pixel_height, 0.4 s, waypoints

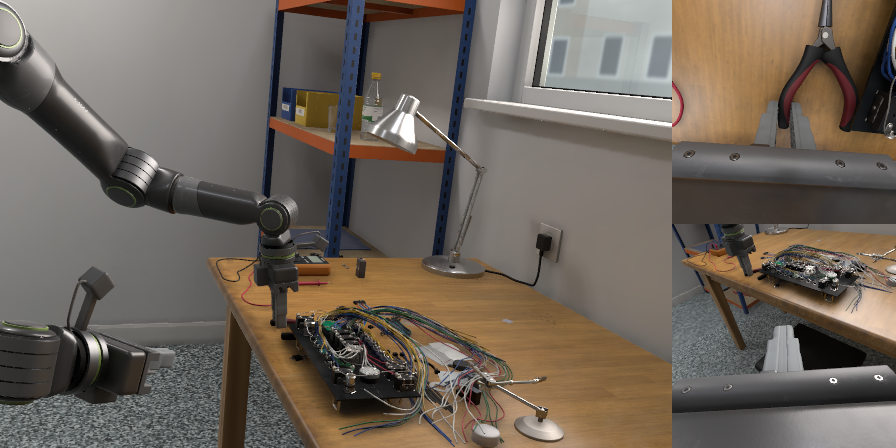R -178 361 796, 48 29 83, 87 0 -50, 0. L -63 475 1270, 10 99 4, 34 0 -94, 13. Camera 488, 2 21 98, 100 -10 0

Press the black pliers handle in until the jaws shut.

R161357127 L279319012500500500516
